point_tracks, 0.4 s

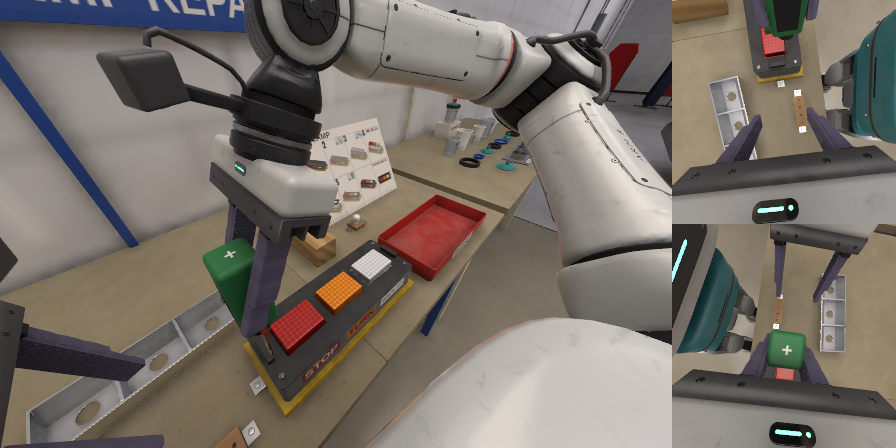R -102 89 247, -29 89 36, -68 -45 58, 42. L -212 190 234, 21 64 74, 69 44 -58, 84. Base. Camera 474, 0 -80 -61
0: (260.8, 203.9, 0.204)
1: (255.7, 323.8, 0.229)
2: (230.7, 286.6, 0.265)
10: (-30.6, 397.4, 0.146)
11: (141.9, 456.2, 0.204)
12: (125.4, 364.4, 0.264)
base: (0.000, 0.000, 0.000)

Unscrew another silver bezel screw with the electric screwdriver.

0: (273.6, 217.4, 0.195)
1: (264.8, 337.9, 0.222)
2: (241.5, 303.2, 0.252)
10: (-29.5, 397.9, 0.146)
11: (142.2, 456.5, 0.205)
12: (125.6, 364.8, 0.265)
